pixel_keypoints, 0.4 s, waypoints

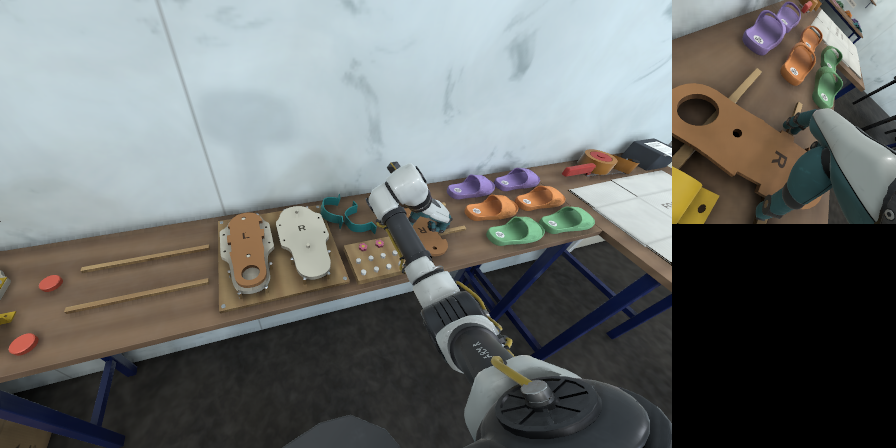R 249 17 803, -4 71 71, 96 -18 23, 96, tips 15 -13 123, 24 106 124, 7 106 125, -10 41 66, -21 39 59. Base. Head -30 40. Camera 583, 5 -71 -71

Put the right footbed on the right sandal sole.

R597459499571512503600503496t500512501i500484501m500487500r500500500l500500500 B500500500 E501500
